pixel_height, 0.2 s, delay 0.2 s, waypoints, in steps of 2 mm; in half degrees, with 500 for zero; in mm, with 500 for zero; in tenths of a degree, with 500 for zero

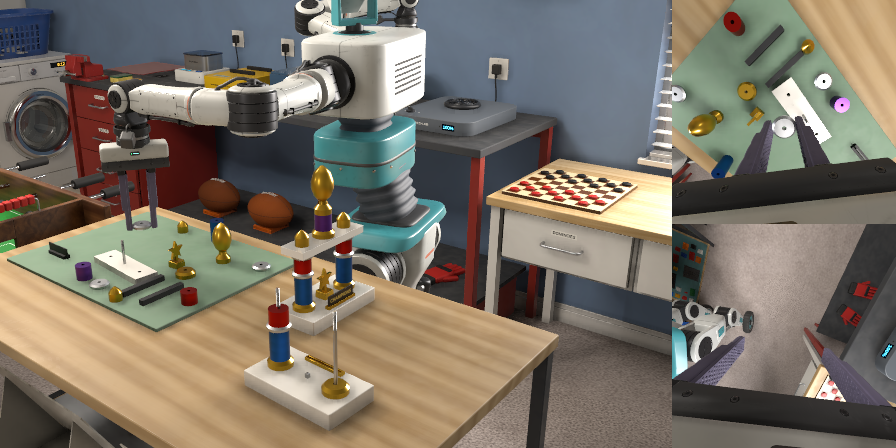R 204 413 2270, 0 100 0, 44 0 90, 128. L -404 532 1428, -1 100 0, -95 -1 -30, 37. Base. Camera 1506, 0 35 94, 100 1 0

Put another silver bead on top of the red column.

R404085547 L139232494499500499463 B500500499
